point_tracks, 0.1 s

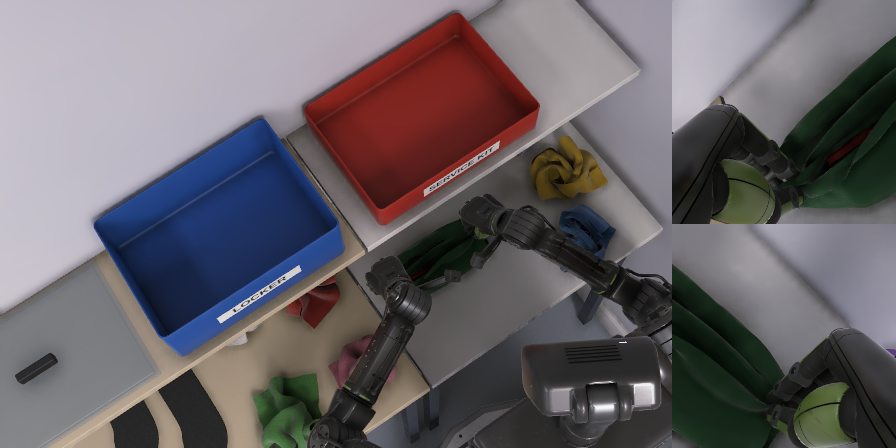R 294 17 2013, 9 35 93, -65 -69 32, 0, tips 15 40 124, 21 52 126, 4 48 126, -13 47 122, -27 49 110. L 126 129 1986, 10 37 92, 43 82 -38, 0, tips 15 -35 125, 22 -50 125, 3 -48 126, -13 -47 122, -28 -49 110. Base. Camera 1932, -10 -37 -92
0: (476.6, 210.2, 1.901)
1: (476.9, 234.0, 2.009)
2: (470.3, 227.6, 2.016)
3: (0.015, 0.040, 0.124)
4: (0.021, 0.052, 0.126)
5: (0.004, 0.048, 0.126)
6: (-0.013, 0.047, 0.122)
7: (-0.027, 0.049, 0.110)
10: (392.6, 265.4, 1.875)
11: (397.3, 288.4, 1.982)
12: (392.9, 280.3, 1.990)
13: (0.015, -0.035, 0.125)
14: (0.022, -0.050, 0.125)
15: (0.003, -0.048, 0.126)
16: (-0.013, -0.047, 0.122)
17: (-0.028, -0.049, 0.110)
base: (0.000, 0.000, 0.000)

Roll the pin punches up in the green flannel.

0: (476.7, 210.0, 1.900)
1: (477.0, 233.8, 2.009)
2: (470.4, 227.3, 2.015)
3: (0.020, 0.073, 0.107)
4: (0.019, 0.031, 0.116)
5: (0.005, 0.037, 0.120)
10: (392.6, 265.2, 1.875)
11: (397.3, 288.3, 1.982)
12: (393.0, 280.2, 1.989)
13: (0.020, -0.072, 0.107)
14: (0.019, -0.030, 0.116)
15: (0.005, -0.038, 0.120)
